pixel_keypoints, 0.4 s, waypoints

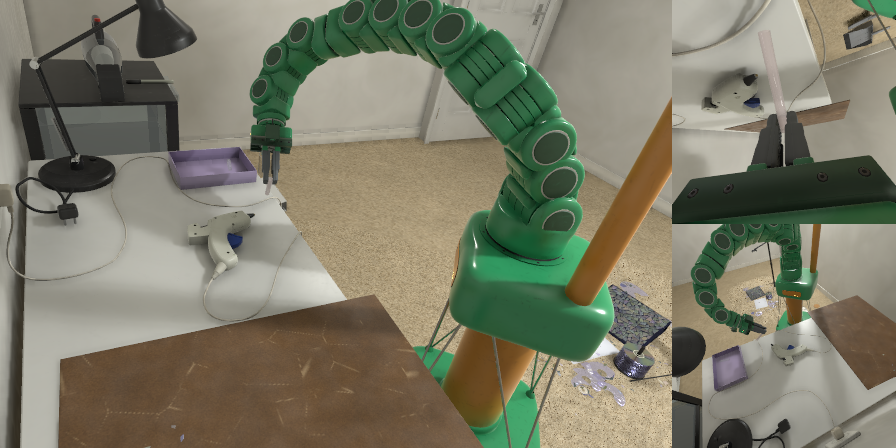R -153 -108 1088, 2 96 -26, 98 4 22, 10. Camera 1388, 15 -83 -54

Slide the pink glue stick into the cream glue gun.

R435361502430430502438430500
